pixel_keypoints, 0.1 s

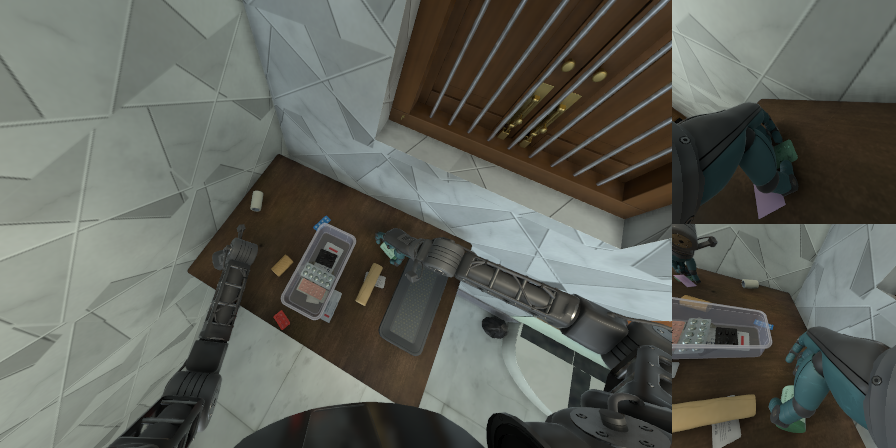R 161 91 738, -16 45 88, -52 -80 31, 41, tips 15 8 117, 15 85 118, 6 43 74, -10 40 66. L -396 126 863, -4 16 99, 97 -23 8, 19, tips 17 -23 106, 17 -69 107, 6 -44 70, -10 -41 62. Base. Head -6 69. Camera 1605, 0 -36 -93

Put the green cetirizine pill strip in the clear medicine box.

R562518500554553498541526502t500499500i500500500m500500500r500500500 L382544492399544493392547493t500499499i500502499m500500498r500500499 B500500500 E500500
